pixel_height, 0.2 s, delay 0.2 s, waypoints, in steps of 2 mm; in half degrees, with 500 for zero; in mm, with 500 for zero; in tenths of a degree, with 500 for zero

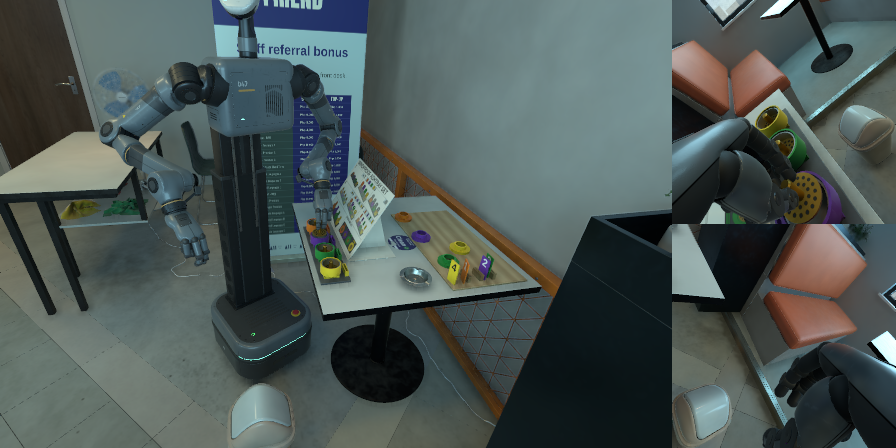R -375 570 819, -2 100 -1, 71 1 -71, 34, tips 17 22 123, 26 72 125, 6 72 124, -13 40 67. L -33 635 1161, -1 100 0, -21 0 98, 4, tips 16 -37 123, 25 -60 125, 6 -55 124, -13 -42 57. Base. Camera 1484, 2 48 88, 100 -5 0

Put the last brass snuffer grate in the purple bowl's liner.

R196255457501500500501t500500500i500500500r500500500 L319223424501500502497t502487496i499510497m500502499r500501501 B500500500
